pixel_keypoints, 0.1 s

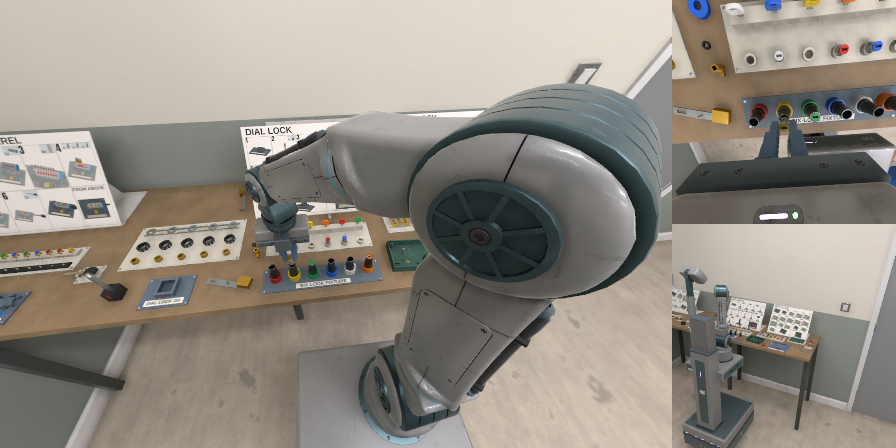R -116 80 563, 0 69 73, 99 -9 9, 13. Base. Head -7 46. Camera 562, 0 -69 -72

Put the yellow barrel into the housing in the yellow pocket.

R445500509449549509458548507 B500500500 E500500
